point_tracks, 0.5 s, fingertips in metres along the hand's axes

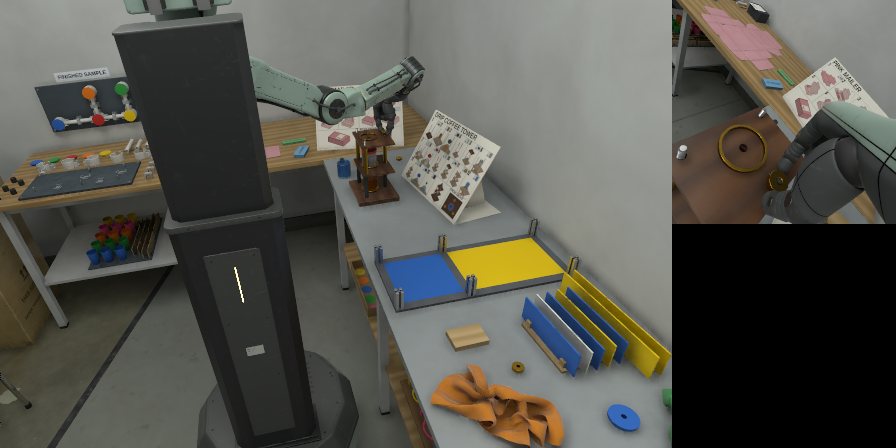R 181 -353 1669, 7 84 54, -51 -44 74, 17, tips 22 30 149, 21 79 151, 8 54 85, -13 50 74. Base. Camera 885, -7 -84 -54
0: (383.3, 95.9, 1.604)
1: (386.6, 129.3, 1.655)
2: (380.7, 126.5, 1.682)
3 thumb: (0.022, 0.030, 0.149)
4 index: (0.021, 0.079, 0.151)
5 middle: (0.008, 0.054, 0.085)
6 ring: (-0.013, 0.050, 0.074)
base: (0.000, 0.000, 0.000)

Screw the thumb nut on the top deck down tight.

0: (383.3, 95.9, 1.604)
1: (385.4, 128.8, 1.661)
2: (382.0, 127.1, 1.677)
3 thumb: (0.003, 0.042, 0.149)
4 index: (0.038, 0.068, 0.150)
5 middle: (0.008, 0.054, 0.084)
